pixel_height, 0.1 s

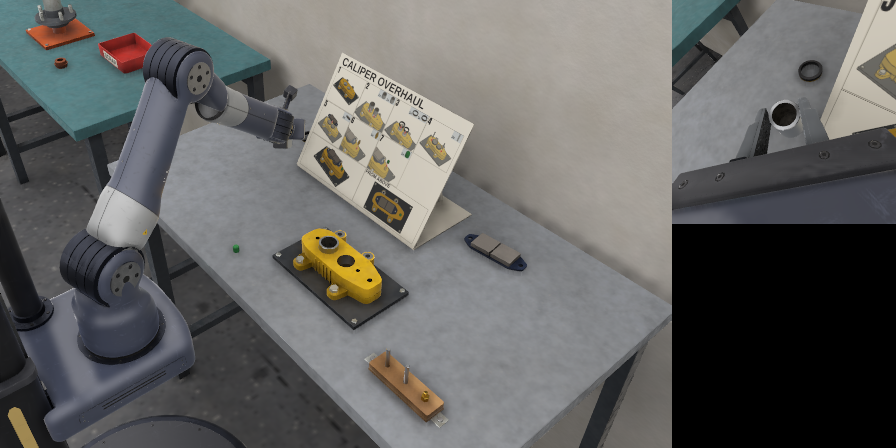R -126 946 1476, 2 60 80, 100 1 -3, 35. Base. Camera 1043, 0 64 76, 100 0 0

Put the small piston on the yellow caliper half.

R290140104500502500487 B500500500
